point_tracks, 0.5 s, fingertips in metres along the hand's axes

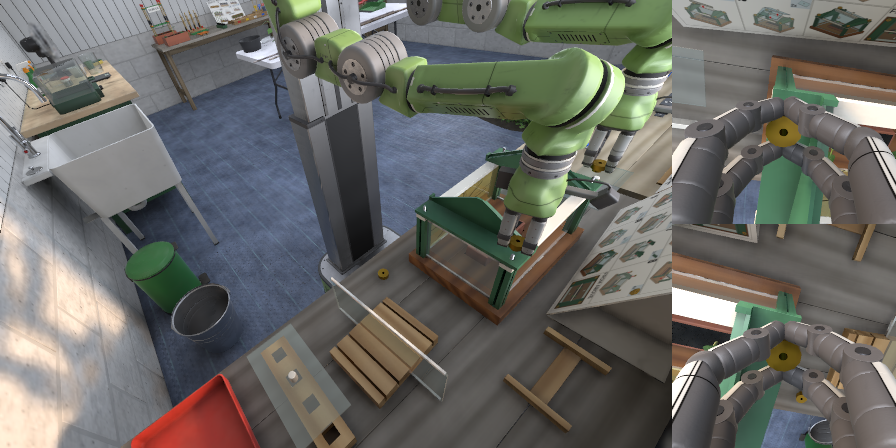R 311 29 529, 16 72 68, -58 62 -52, 0, tips 19 -5 146, 18 7 146, -18 4 146, -18 -7 147. L 543 -126 636, 16 71 68, -70 57 -43, 0, tips 19 5 146, 18 -6 146, -18 -6 147, -18 5 146. Base. Camera 661, -17 -72 -68
0: (536.4, 183.3, 0.448)
1: (518.5, 236.0, 0.535)
2: (515.3, 243.6, 0.524)
3 thumb: (0.019, -0.005, 0.146)
4 index: (0.018, 0.007, 0.146)
5 middle: (-0.018, 0.004, 0.146)
6 ring: (-0.018, -0.007, 0.147)
10: (627.6, 104.5, 0.554)
11: (597.9, 163.8, 0.632)
12: (601.1, 159.1, 0.640)
13 thumb: (0.019, 0.005, 0.146)
14 index: (0.018, -0.006, 0.146)
15 middle: (-0.018, -0.006, 0.147)
16 ring: (-0.018, 0.005, 0.146)
base: (0.000, 0.000, 0.000)

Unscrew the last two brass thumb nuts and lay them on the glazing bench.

0: (534.4, 182.6, 0.448)
1: (516.8, 235.4, 0.534)
2: (513.2, 243.0, 0.524)
3 thumb: (0.019, 0.003, 0.142)
4 index: (0.018, -0.007, 0.140)
5 middle: (-0.018, -0.009, 0.140)
6 ring: (-0.018, 0.007, 0.140)
10: (627.6, 103.0, 0.555)
11: (597.6, 162.4, 0.632)
12: (601.0, 157.7, 0.641)
13 thumb: (0.019, -0.003, 0.142)
14 index: (0.018, 0.006, 0.140)
15 middle: (-0.018, 0.007, 0.141)
16 ring: (-0.018, -0.008, 0.139)
